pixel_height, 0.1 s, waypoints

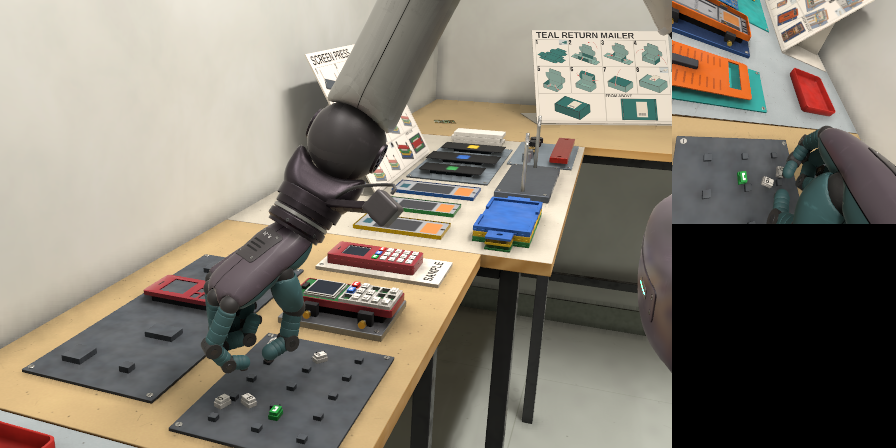R -75 351 617, 0 100 0, -84 0 -54, 5, tips 18 33 106, 18 62 108, 6 44 74, -10 40 66, -21 40 59. Base. Camera 385, 0 31 95, 100 -1 0

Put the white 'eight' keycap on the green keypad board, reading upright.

R245383021500490501501t500500500i500500500m500500500r500500499l500500499 B500500500
